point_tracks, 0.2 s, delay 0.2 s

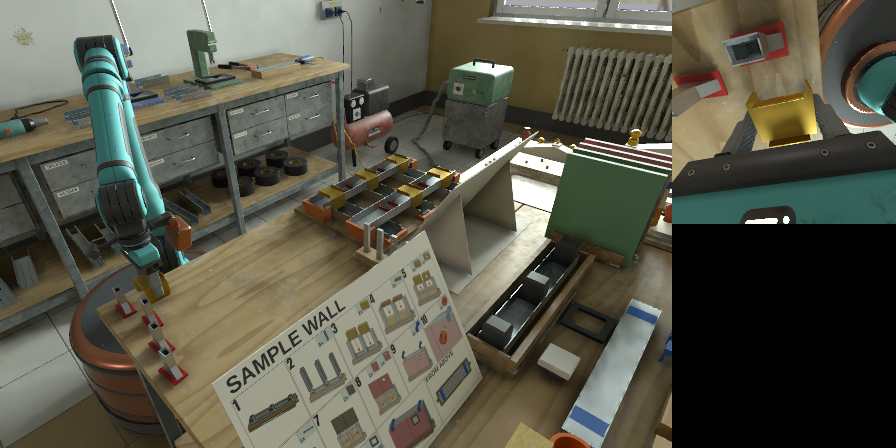R -441 144 993, 4 85 53, -71 -35 61, 66. Base. Camera 664, -4 -84 -53
0: (135.4, 242.2, 0.930)
1: (158.4, 291.7, 0.967)
2: (142.2, 275.9, 1.019)
base: (0.000, 0.000, 0.000)

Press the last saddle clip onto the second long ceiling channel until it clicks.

0: (135.1, 235.9, 0.922)
1: (157.3, 285.2, 0.962)
2: (142.8, 271.2, 1.009)
